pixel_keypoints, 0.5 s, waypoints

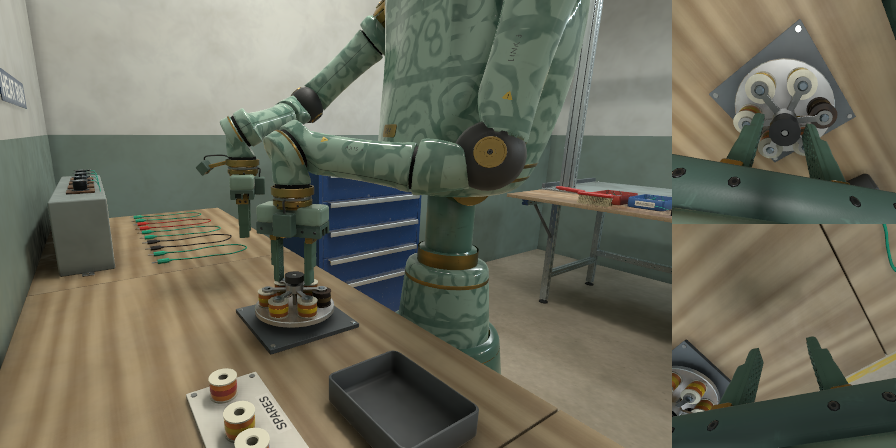R -199 10 856, -1 97 22, -16 -22 96, 50. L -71 86 660, -1 97 23, 96 7 -28, 44. Base. Camera 320, 1 -97 -23

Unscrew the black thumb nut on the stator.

R407424500 L455471498457586465457565532
